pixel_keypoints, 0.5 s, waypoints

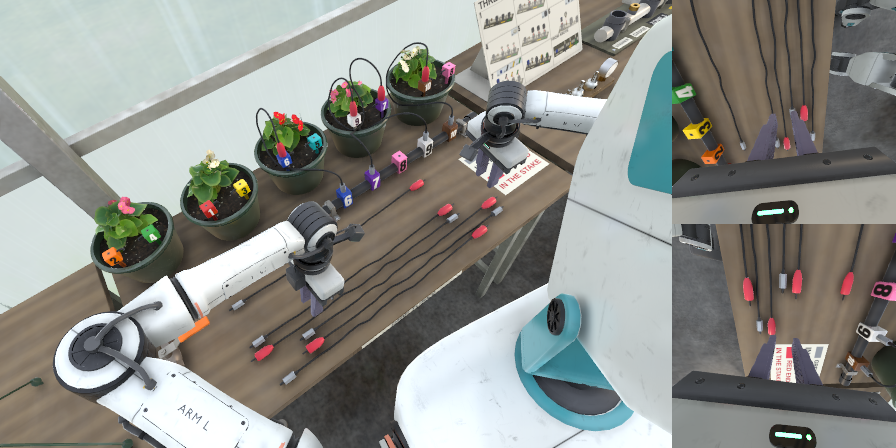R 364 -115 888, 24 39 89, -49 -75 45, 30. L -50 164 763, -5 62 78, 61 65 -47, 26. Base. Camera 813, -12 -55 -83

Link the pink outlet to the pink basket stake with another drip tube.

R655410518664455510648436513 L477596519475659502464633504 B500500500
